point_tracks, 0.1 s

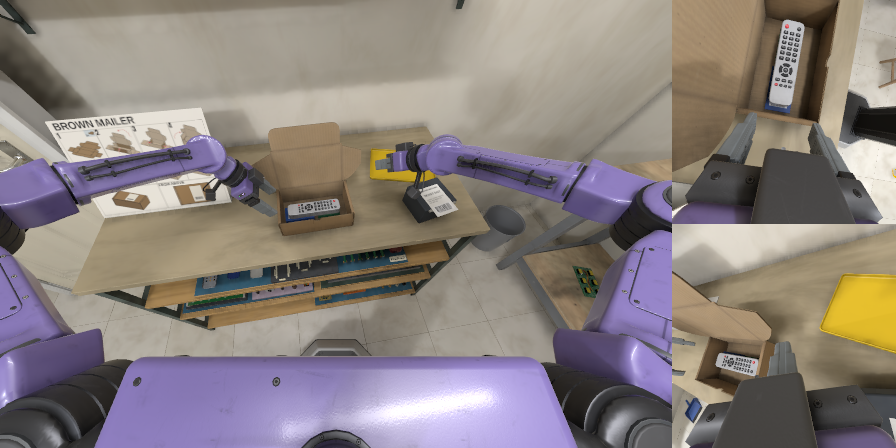R 135 -181 695, -55 -11 83, 82 -23 52, 0. L -194 -69 676, 45 41 80, 19 83 -53, 75. Base. Head 0 57. Camera 1496, 0 -54 -84
0: (411.7, 158.8, 0.596)
1: (376.7, 164.1, 0.690)
2: (381.5, 163.5, 0.701)
10: (237.7, 176.9, 0.580)
11: (270.2, 212.7, 0.651)
12: (269.0, 188.0, 0.701)
base: (0.000, 0.000, 0.000)
head: (0.000, 1.001)

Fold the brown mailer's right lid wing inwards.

0: (403.4, 156.2, 0.612)
1: (370.3, 161.7, 0.706)
2: (375.1, 161.1, 0.716)
10: (240.6, 183.9, 0.601)
11: (271.8, 217.9, 0.672)
12: (270.6, 193.5, 0.722)
head: (0.002, 0.999)
